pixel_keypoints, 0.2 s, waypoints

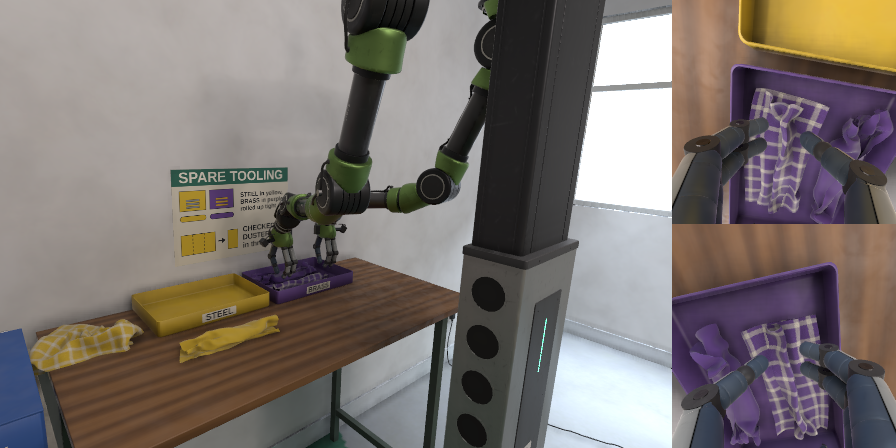R -43 132 1420, -6 98 18, 58 18 -79, 32, tips 0 -25 146, 12 24 146, -12 24 147. L -177 155 1297, -1 98 22, -72 -16 67, 32, tips 0 25 146, 12 -24 147, -12 -25 146. Base. Camera 1344, 4 -98 -21

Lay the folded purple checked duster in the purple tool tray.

R495495513488541511496545510t500500500i500500500m500500500 L435508482432558487445565484t500500500i500500500m500500500 B500500500
